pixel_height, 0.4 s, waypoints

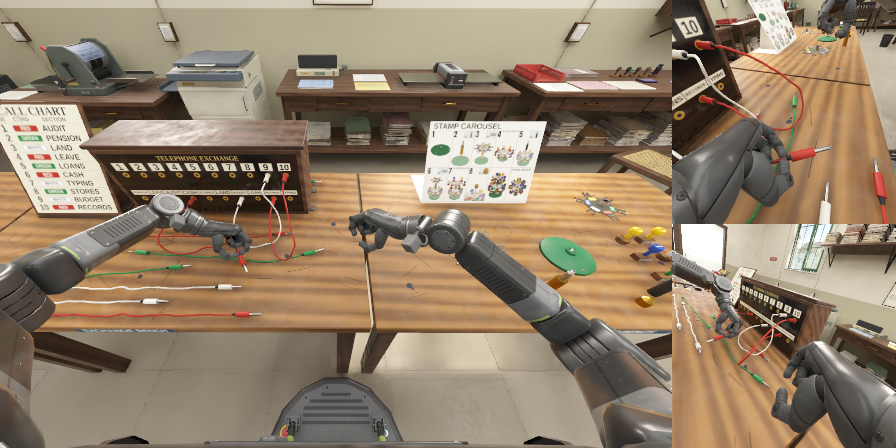R 52 456 363, -53 85 2, -54 -36 76, 7, tips 18 31 106, 18 63 108, 7 44 74, -10 40 66, -21 39 59. L -283 555 380, 30 85 -43, -78 -4 -63, 0, tips 17 -38 106, 19 -54 107, 7 -45 63, -10 -43 57, -22 -42 51. Base. Head 0 46. Camera 610, 0 73 68, 100 0 0

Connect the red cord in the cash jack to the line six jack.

R355240154500500500501t500500500i500500500m500500500r500500500l500500499 L225250108491435506500t501493497i501506497m500500501r500500500l500500499 B500500500
